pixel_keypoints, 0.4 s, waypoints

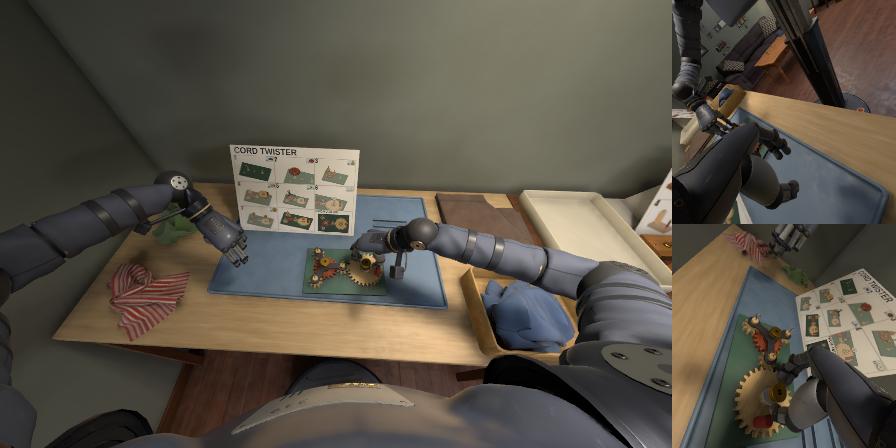R 93 113 678, 1 60 80, -89 -36 28, 34, tips 15 22 124, 24 71 125, 6 71 125, -10 39 64, -21 39 59. L -286 90 619, 0 61 79, -84 -43 33, 38, tips 15 -21 124, 24 -73 126, 6 -74 125, -10 -41 66, -21 -39 60. Camera 691, 0 -61 -79

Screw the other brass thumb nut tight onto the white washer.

R534520502540550518519555486t499500500i500500500m500500500r500501502l500500500 L378509501388539503404556498t500500500i500500499m500500500r500500499l499500500
